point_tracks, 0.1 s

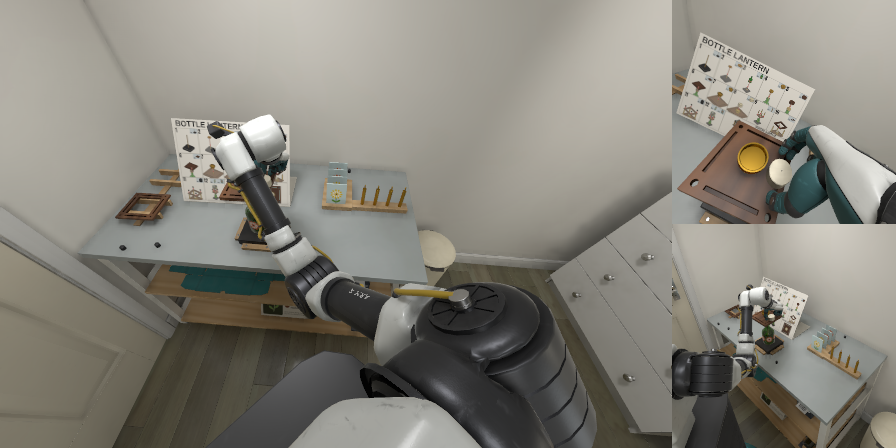R -204 -130 676, -29 62 73, 6 -75 66, 53, tips 15 13 125, 24 81 126, 6 81 126, -10 40 66, -21 39 59. Base. Head -41 46. Camera 1400, 4 -66 -75
0: (266.5, 140.4, 0.588)
1: (259.7, 185.6, 0.652)
2: (266.4, 169.5, 0.700)
3: (0.015, 0.013, 0.125)
4: (0.024, 0.081, 0.126)
5: (0.006, 0.081, 0.126)
6: (-0.010, 0.040, 0.066)
7: (-0.021, 0.039, 0.059)
base: (0.000, 0.000, 0.000)
head: (-0.718, 0.802)

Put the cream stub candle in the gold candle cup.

0: (259.5, 139.2, 0.587)
1: (259.5, 185.8, 0.653)
2: (266.3, 169.8, 0.701)
6: (-0.010, 0.040, 0.065)
